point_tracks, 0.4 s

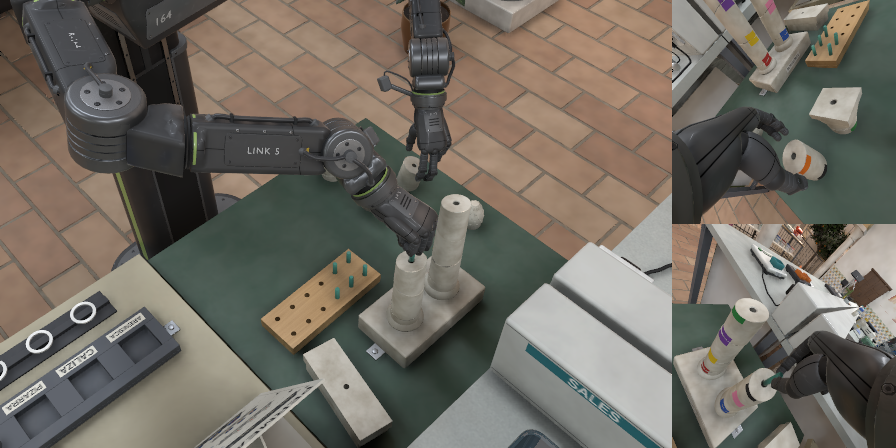R 111 32 1053, 5 65 76, 93 25 -28, 0, tips 13 32 105, 14 48 106, 5 37 56, -9 35 50, -18 34 45. L 153 -119 1385, -15 53 84, -28 -83 48, 59, tips 13 -3 104, 20 -74 105, 5 -75 105, -8 -34 56, -18 -32 50. Base. Camera 1067, 0 -63 -77
0: (414.4, 187.9, 0.962)
1: (405.3, 243.1, 1.056)
2: (418.4, 246.7, 1.050)
3: (0.013, 0.032, 0.105)
4: (0.014, 0.048, 0.106)
5: (0.005, 0.037, 0.056)
6: (-0.009, 0.035, 0.050)
7: (-0.018, 0.034, 0.045)
10: (431.7, 119.6, 1.285)
11: (408.4, 144.3, 1.404)
12: (422.3, 176.9, 1.367)
13: (0.013, -0.003, 0.104)
14: (0.020, -0.074, 0.105)
15: (0.005, -0.075, 0.105)
16: (-0.008, -0.034, 0.056)
17: (-0.018, -0.032, 0.050)
base: (0.000, 0.000, 0.000)

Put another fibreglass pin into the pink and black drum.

0: (413.9, 194.1, 0.972)
1: (404.9, 248.2, 1.066)
2: (418.0, 251.8, 1.060)
3: (0.014, 0.036, 0.103)
4: (0.014, 0.044, 0.104)
7: (-0.017, 0.034, 0.045)
10: (429.8, 123.8, 1.295)
11: (406.8, 147.9, 1.414)
12: (420.6, 180.6, 1.376)
17: (-0.018, -0.032, 0.049)
